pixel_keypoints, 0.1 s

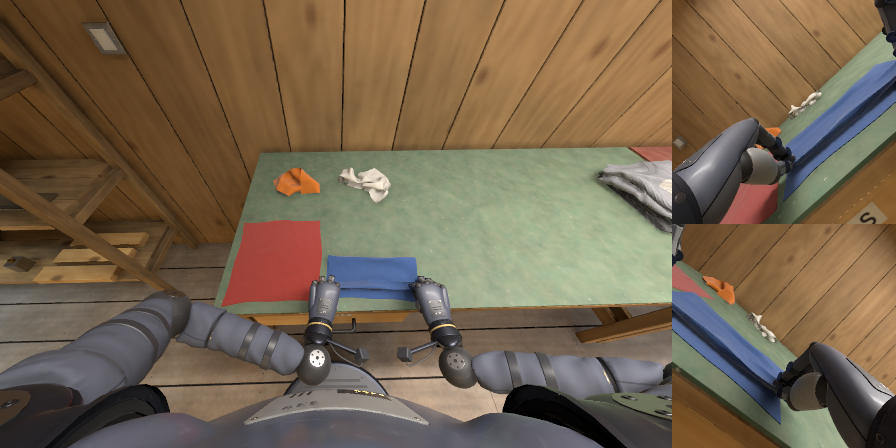R 227 185 652, 1 -3 100, -11 -99 -3, 0, tips 14 42 124, 22 51 126, 3 48 125, -12 47 122, -27 49 110. L -11 183 654, 2 -3 100, -16 99 3, 0, tips 14 -44 124, 23 -51 126, 8 -51 126, -12 -47 121, -27 -49 109. Base. Head 0 52. Camera 1453, 0 -62 -79

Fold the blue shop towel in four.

R593617502577599501576589501t505533482i497479490m502491495r500501500l500500500 L493616501495598501496588501t504468483i495521490m497512493l499500500 B500500500
